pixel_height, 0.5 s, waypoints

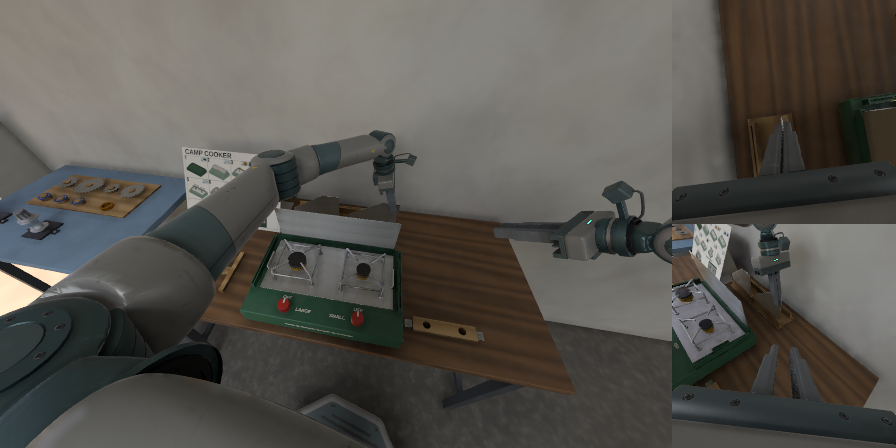R 412 417 380, -40 64 65, 85 0 52, 20. L 211 571 631, 31 95 -6, -18 0 -98, 1. Base. Head 23 46. Camera 708, 0 72 69, 100 0 0

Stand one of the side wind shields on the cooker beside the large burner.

R503229291 L403160332500488501499 B500500500 E500500
